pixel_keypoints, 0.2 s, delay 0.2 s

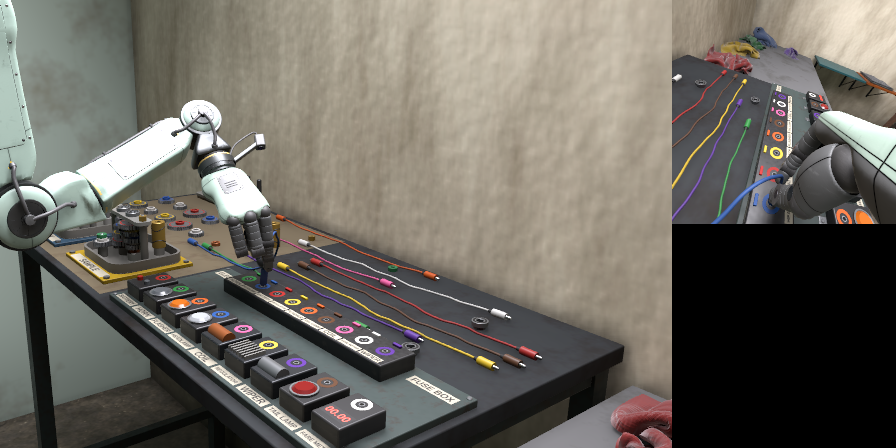R -124 60 1216, 21 92 33, 40 23 -89, 0, tips 20 45 149, 22 68 151, 8 53 89, -13 49 80. Base. Camera 476, 2 -96 -27

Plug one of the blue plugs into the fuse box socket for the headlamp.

R407460502423554502427558502t501515496i502483496m500500496r500500496 B500500500
